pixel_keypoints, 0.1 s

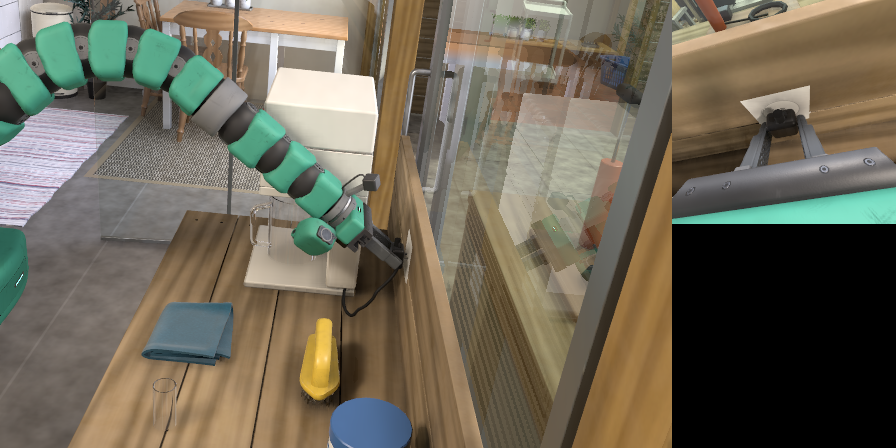R 102 56 1282, 73 62 28, -2 43 -90, 35. Camera 1579, 10 -90 -43

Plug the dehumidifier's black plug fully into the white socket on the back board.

R511484500559537497560555504
